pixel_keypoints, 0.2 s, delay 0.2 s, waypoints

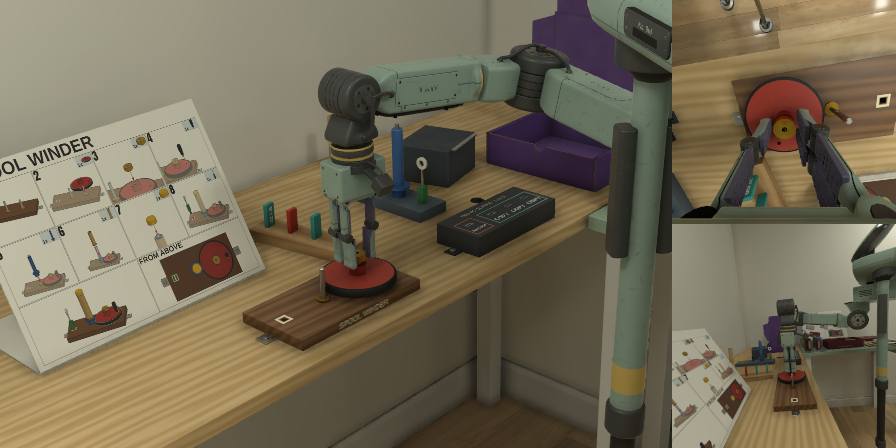R 32 39 1704, 5 92 40, -81 27 -52, 32. Base. Camera 796, -5 -91 -40

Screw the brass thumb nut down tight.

R516426500531530498509542502 B500500500
